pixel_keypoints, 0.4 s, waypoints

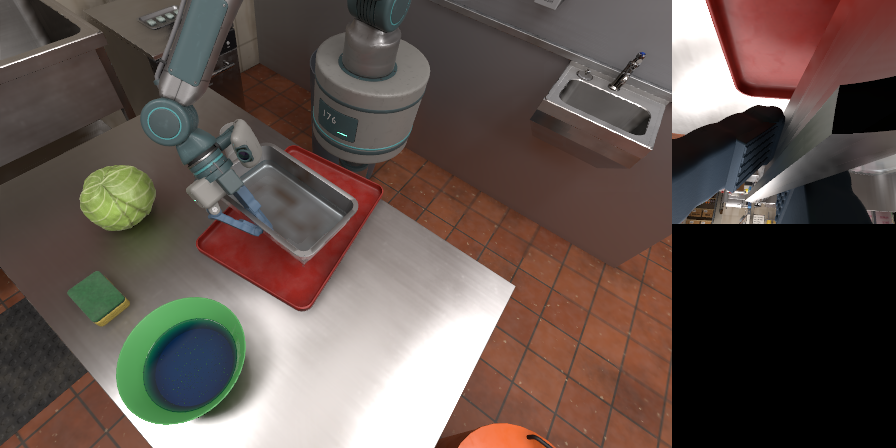R -143 10 671, 53 73 43, 64 -67 37, 2. Camera 693, 10 -56 -82

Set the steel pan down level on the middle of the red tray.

R401445572439508578444499574
